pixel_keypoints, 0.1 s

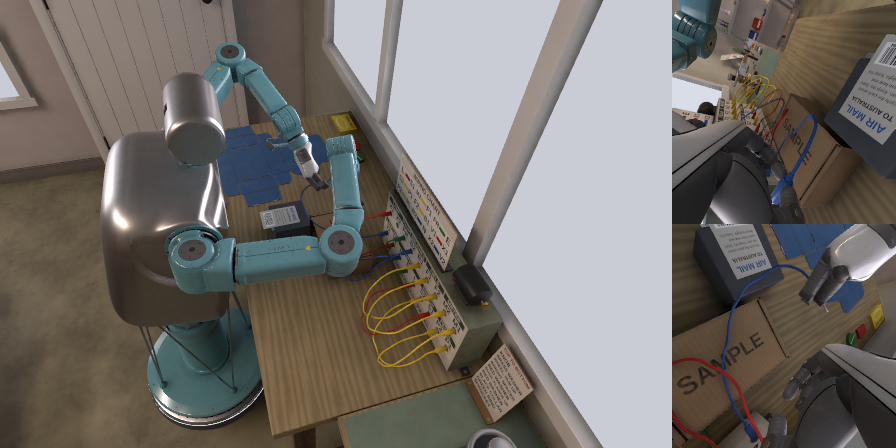R 64 -53 1233, 48 79 39, -28 -28 92, 11, tips 17 29 107, 18 65 108, 6 43 74. L -54 -121 1332, 37 53 76, -33 -69 65, 2, tips 17 -34 106, 19 -57 107, 6 -45 63. Base. Camera 1800, 3 -68 -73

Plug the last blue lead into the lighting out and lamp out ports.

R498433473518486485513478490t500500500i500500500m500500500 L465404500481439498483443502t500495498i501505497m500500500 B500500500
